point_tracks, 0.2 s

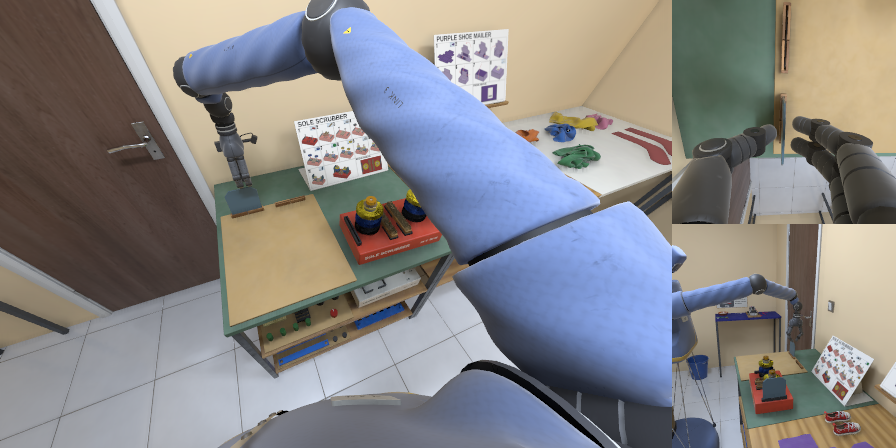R -342 -164 865, 2 73 69, 35 64 -69, 19, tips 0 -21 176, 15 20 178, -15 20 178. Head -12 47. Camera 1451, 0 -68 -73
0: (232.6, 148.3, 0.783)
1: (242.6, 176.3, 0.878)
2: (243.4, 181.6, 0.852)
3: (0.000, -0.021, 0.176)
4: (0.015, 0.020, 0.178)
5: (-0.015, 0.020, 0.178)
head: (-0.209, 0.819)

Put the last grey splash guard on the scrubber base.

0: (233.0, 149.0, 0.784)
1: (242.8, 176.7, 0.880)
2: (243.6, 182.1, 0.854)
4: (0.015, 0.019, 0.178)
